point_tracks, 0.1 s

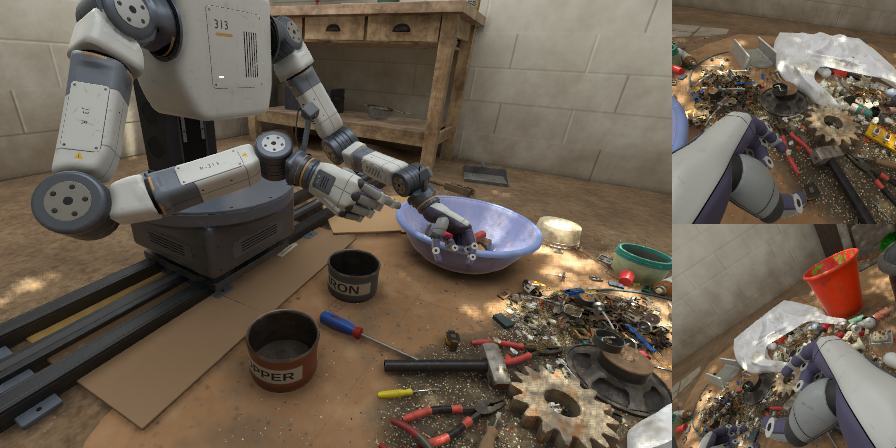R 92 -48 636, 85 27 45, 33 39 -86, 34, tips 15 13 124, 15 80 125, 6 44 75, -10 40 66, -21 39 60. L 269 81 783, -10 96 -28, -99 -9 7, 34, tips 15 -13 124, 15 -80 125, 6 -44 75, -10 -40 67, -22 -39 60. Base. Camera 577, 5 -90 -42
0: (328.6, 176.3, 0.583)
1: (378.1, 192.9, 0.659)
2: (391.2, 202.2, 0.613)
3: (0.015, 0.013, 0.124)
4: (0.015, 0.080, 0.125)
5: (0.006, 0.044, 0.075)
6: (-0.010, 0.040, 0.066)
7: (-0.021, 0.039, 0.060)
10: (453.1, 208.8, 0.816)
11: (440.8, 257.3, 0.785)
12: (464.7, 259.5, 0.781)
13: (0.015, -0.013, 0.124)
14: (0.015, -0.080, 0.125)
15: (0.006, -0.044, 0.075)
16: (-0.010, -0.040, 0.067)
17: (-0.022, -0.039, 0.060)
base: (0.000, 0.000, 0.000)

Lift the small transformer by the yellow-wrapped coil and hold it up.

0: (328.0, 189.4, 0.593)
1: (376.8, 204.4, 0.670)
2: (389.6, 214.4, 0.623)
4: (0.016, 0.080, 0.125)
6: (-0.010, 0.040, 0.067)
10: (451.2, 217.9, 0.826)
11: (438.9, 266.1, 0.795)
12: (462.5, 268.3, 0.791)
14: (0.016, -0.080, 0.125)
17: (-0.021, -0.039, 0.060)
